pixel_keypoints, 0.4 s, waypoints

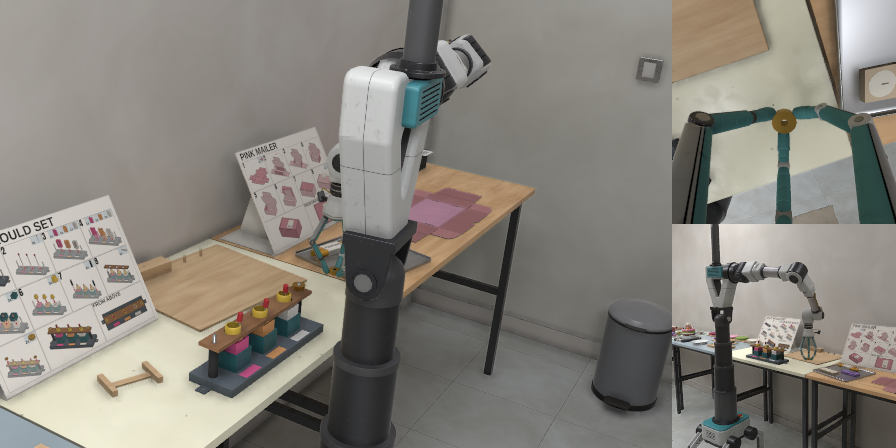R -4 116 2086, -9 93 36, 99 4 14, 24, tips 0 -18 198, 16 9 199, -17 9 199. Base. Camera 1705, 9 -93 -35

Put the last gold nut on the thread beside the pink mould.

R478493462468564460478560465t500511497i483490494m516492494 B500499500
